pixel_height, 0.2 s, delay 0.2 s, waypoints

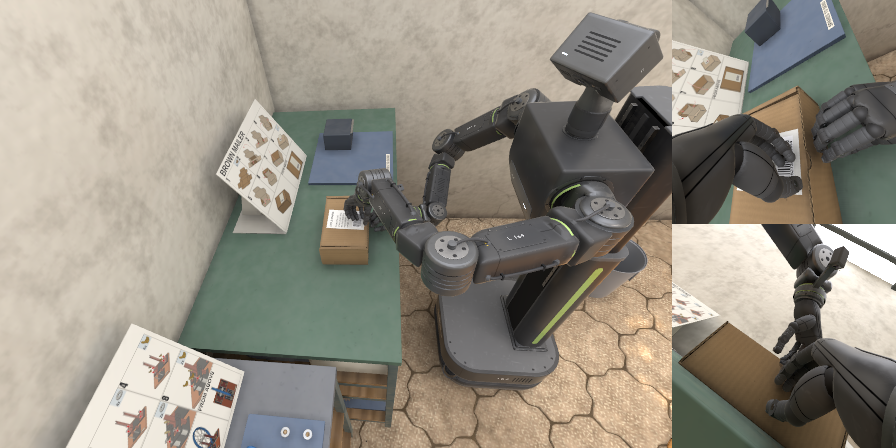R 46 804 687, -91 37 -19, -37 -93 -8, 18, tips 13 24 105, 17 54 105, 4 54 105, -11 56 103, -23 57 92. L 6 748 672, -2 98 -21, 44 -18 -88, 17, tips 13 -23 105, 20 -50 103, 3 -56 105, -10 -56 102, -23 -58 92. Base. Camera 844, -7 75 66, 100 10 0

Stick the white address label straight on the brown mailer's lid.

R375225040500500500501t500500499i500500500m500500500r500502501l500500500 L355213109503480491502t500500499i499495502m500500499r500499500l500500500 B500500500
